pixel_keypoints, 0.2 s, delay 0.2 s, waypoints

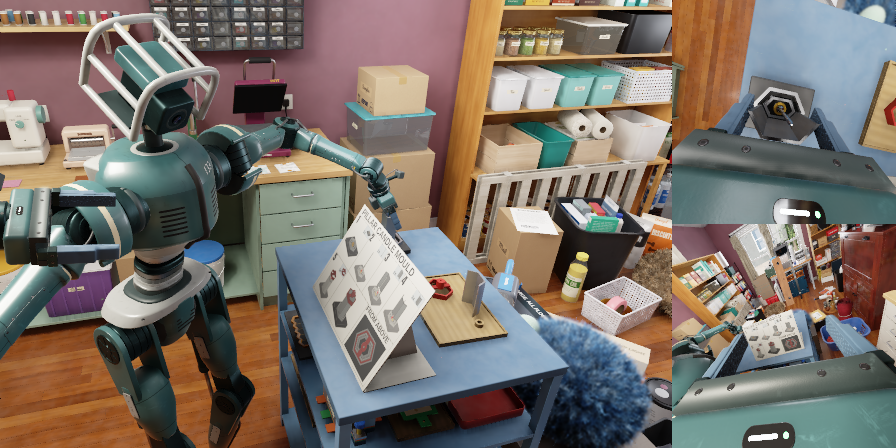R -324 0 730, 90 -1 43, 35 61 -71, 110. L 189 -15 1713, 37 74 56, 29 48 -83, 79. Base. Camera 927, 4 -87 -49

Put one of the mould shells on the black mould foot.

R175502501 L544451500562505495549480505 B500500500
